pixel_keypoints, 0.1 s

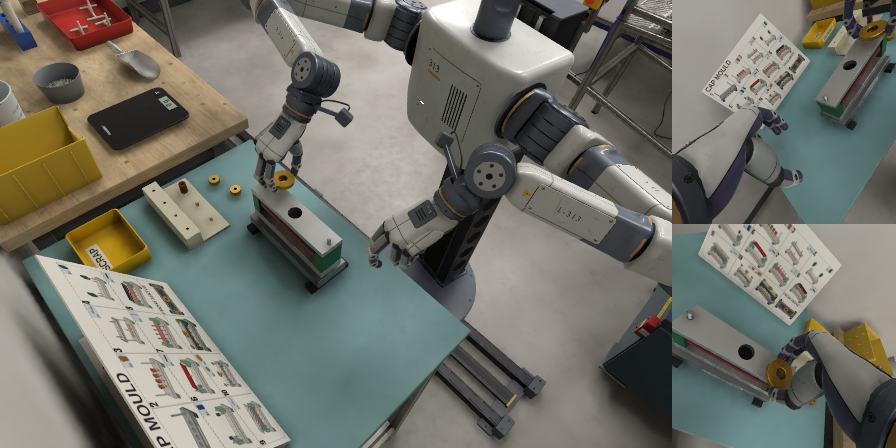R -113 -96 935, -5 61 79, -73 52 -44, 43, tips 15 16 124, 24 74 125, 6 74 126, -10 42 56, -22 42 51. L 110 51 786, -5 61 79, 95 -21 22, 68, tips 15 -5 125, 24 -88 125, 7 -88 125, -10 -40 66, -21 -39 60. Base. Camera 1709, 5 -61 -79

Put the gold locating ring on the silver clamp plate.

R452387472463443472446460478t501516498i499494498m500491498r500500500l500500500 L574477500586532501537550499t500500500i500500500m500500500r500500500l500500500 B500500500
